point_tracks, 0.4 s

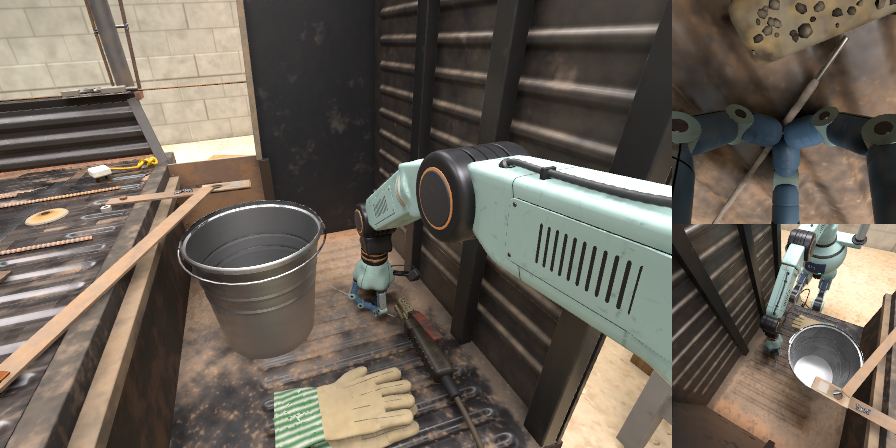R 90 207 851, 3 87 49, -65 39 -65, 2, tips 0 -10 132, 7 5 133, -6 5 133. Camera 593, -5 -88 -47
0: (372.9, 268.2, 0.792)
1: (374.3, 305.3, 0.858)
2: (369.1, 310.2, 0.844)
3: (0.000, -0.010, 0.132)
4: (0.007, 0.005, 0.133)
5: (-0.006, 0.005, 0.133)

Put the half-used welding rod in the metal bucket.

0: (374.2, 258.5, 0.782)
1: (375.3, 296.9, 0.848)
2: (370.5, 301.4, 0.835)
3: (0.000, -0.003, 0.127)
4: (-0.003, -0.002, 0.124)
5: (0.005, -0.003, 0.124)
